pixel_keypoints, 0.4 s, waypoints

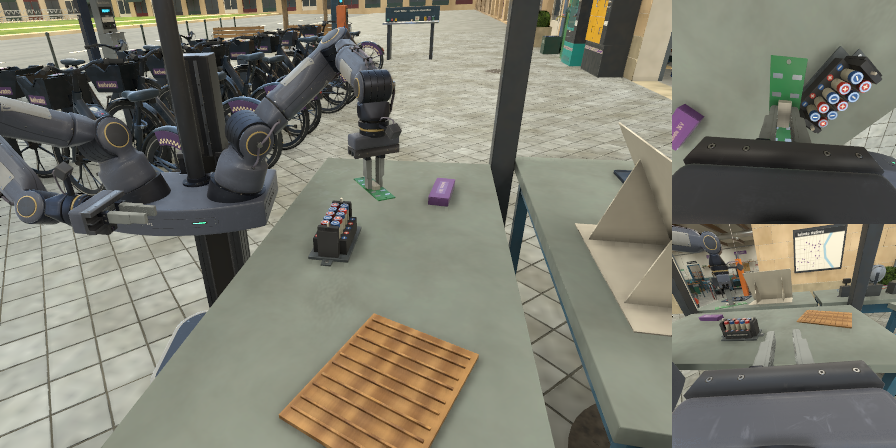R -375 -19 851, 99 6 -12, -13 45 -88, 25. L 91 -100 1041, 4 89 45, -94 19 -29, 17. Base. Camera 529, -4 -89 -45

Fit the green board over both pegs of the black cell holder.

R254479500316477500304492500 L510367479507441486515442474 B500500500
